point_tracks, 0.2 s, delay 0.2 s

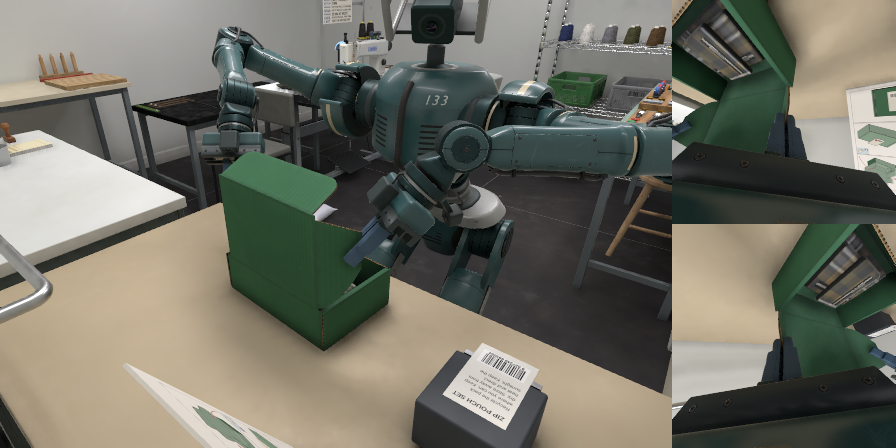R -194 -50 808, 0 97 -25, 100 -1 -1, 2. L 25 44 624, -66 70 27, 12 46 -88, 2. Base. Camera 501, -1 -88 -47
0: (233.7, 136.5, 0.838)
1: (224.3, 196.1, 0.808)
2: (236.2, 196.0, 0.808)
10: (411.9, 193.7, 0.592)
11: (353.7, 258.0, 0.615)
12: (351.2, 249.9, 0.634)
base: (0.000, 0.000, 0.000)

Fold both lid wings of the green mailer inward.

0: (233.4, 136.9, 0.839)
1: (214.2, 196.6, 0.809)
2: (246.5, 196.1, 0.808)
10: (412.1, 194.2, 0.591)
11: (354.1, 258.4, 0.615)
12: (351.7, 251.1, 0.633)
